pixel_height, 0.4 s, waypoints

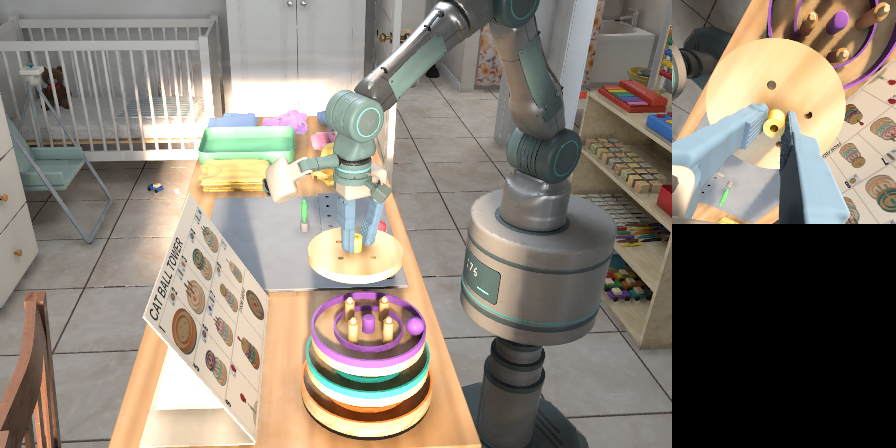R 34 591 1031, 0 100 1, -89 0 -45, 21. Base. Camera 823, 0 47 88, 100 -1 0

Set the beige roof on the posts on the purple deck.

R361256273499500500491 B500500500
